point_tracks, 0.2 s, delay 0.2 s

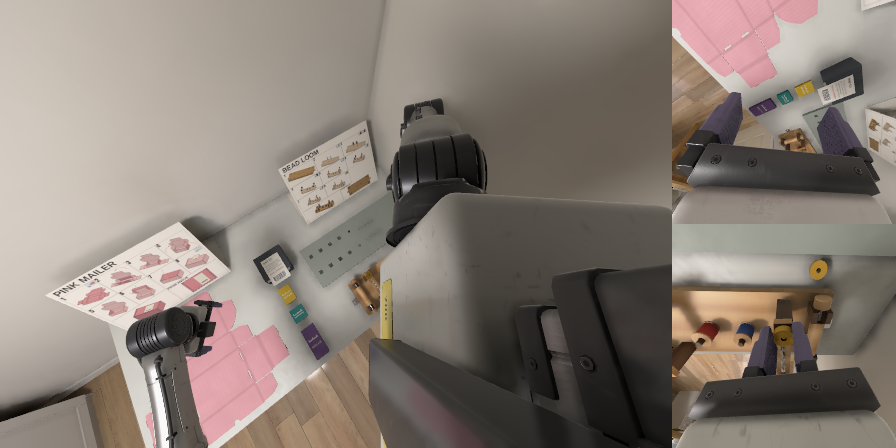R 300 82 896, 0 36 93, 69 -68 26, 22. L -337 269 591, 0 36 93, 7 -93 36, 94. Base. Head -86 69. Camera 976, 0 -36 -93
0: (420.6, 233.9, 0.784)
1: (406.7, 247.1, 0.890)
2: (413.1, 239.7, 0.901)
10: (177.4, 328.6, 0.479)
11: (213.0, 302.2, 0.611)
12: (201.1, 349.6, 0.570)
base: (0.000, 0.000, 0.000)
head: (-1.502, 1.200)

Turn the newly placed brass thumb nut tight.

0: (420.6, 233.6, 0.784)
1: (407.4, 243.3, 0.896)
2: (412.4, 242.9, 0.897)
10: (177.3, 328.6, 0.479)
11: (212.9, 302.2, 0.611)
12: (201.0, 349.6, 0.570)
